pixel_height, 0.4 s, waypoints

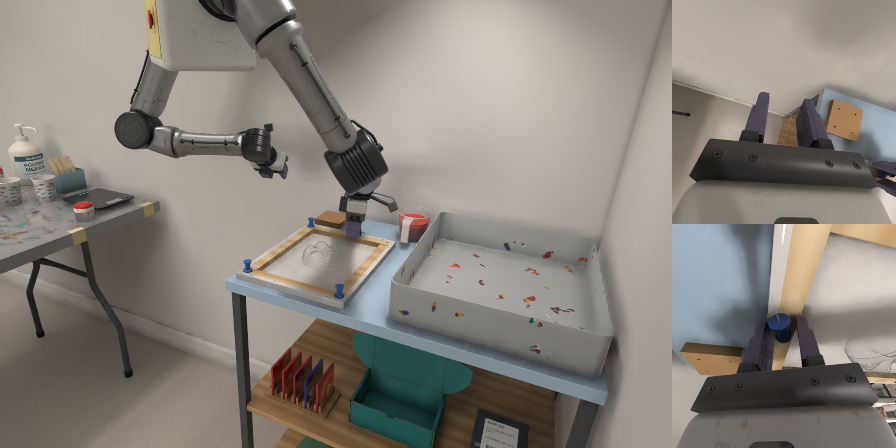R 65 486 1142, -9 100 1, -9 0 -100, 31. L -169 365 1305, 22 61 76, 96 0 -27, 36. Base. Camera 518, 1 38 93, 100 -3 0

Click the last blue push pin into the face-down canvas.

R352228038496500455500 L276170154 B500500500
